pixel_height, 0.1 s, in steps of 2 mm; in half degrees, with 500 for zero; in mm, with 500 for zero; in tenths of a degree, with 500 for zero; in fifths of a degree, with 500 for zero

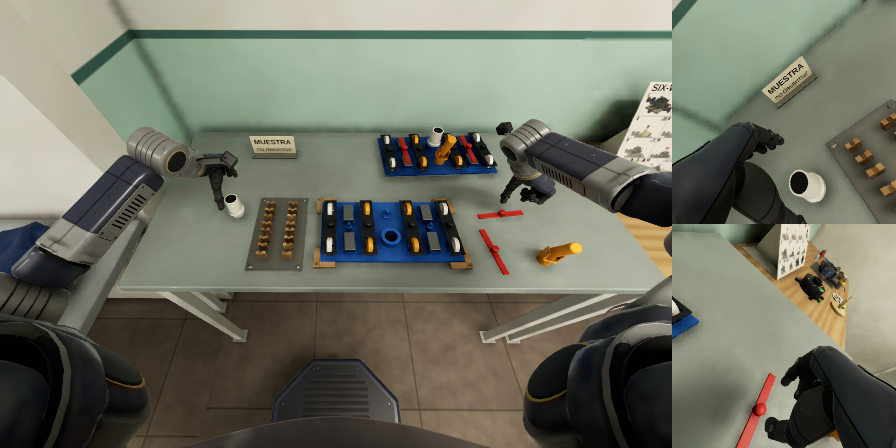R 496 531 455, 0 100 0, 99 0 10, 27, tips 15 18 125, 15 76 126, 6 43 74, -10 40 66, -21 39 60. L -290 493 460, -1 100 -1, -1 -1 -100, 96, tips 15 12 123, 21 -104 125, 4 -106 125, -12 -107 121, -27 -101 104. Base. Head 0 55. Camera 1445, 0 82 57, 100 0 0

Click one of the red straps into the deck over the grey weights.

R511201450500500500493t500505500i500494500m500500499r500500500l500500499 L226187476500500500500t500500500i499498499m500500500r500500500l499497498 B500500500 E500500
